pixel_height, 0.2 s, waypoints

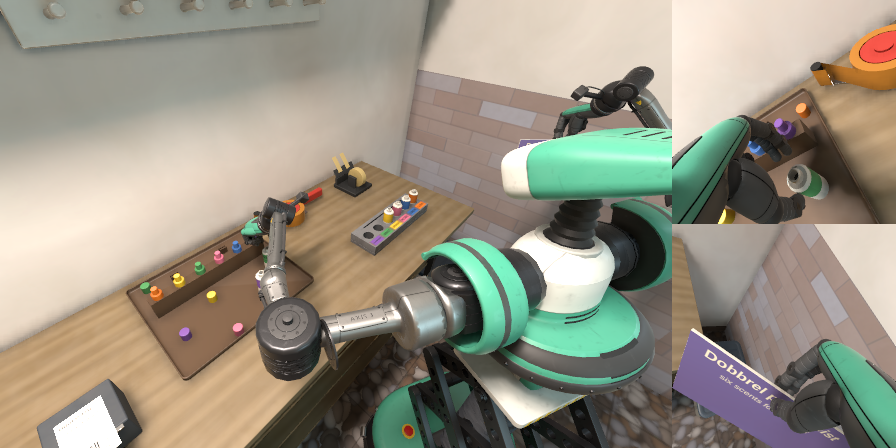R 681 375 855, 0 100 0, -1 0 100, 0, tips 16 39 124, 23 52 126, 6 52 125, -10 43 56, -22 42 51. L -200 620 654, 1 100 5, 79 2 -62, 46, tips 15 -17 124, 24 -77 125, 6 -78 125, -10 -40 66, -21 -39 59. Base. Camera 717, 1 63 77, 100 -2 0

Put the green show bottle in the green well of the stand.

R559142343t502519493i498490496m499490495r500499500l500500500 L266247084500500500497t500496500i500502500m500502500r500500499l500500499 B500500500
